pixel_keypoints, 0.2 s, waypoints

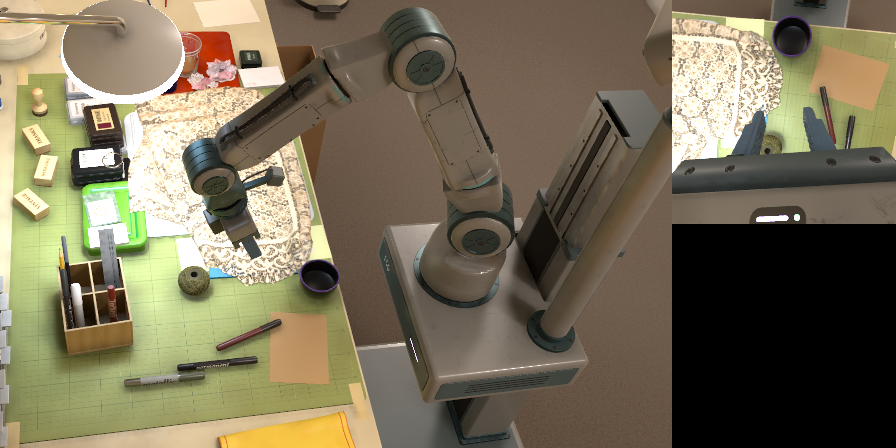R -150 28 1456, 18 51 84, 40 75 -54, 44. Camera 1296, 15 -65 -75

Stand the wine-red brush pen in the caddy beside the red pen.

R378519489397543491410585491
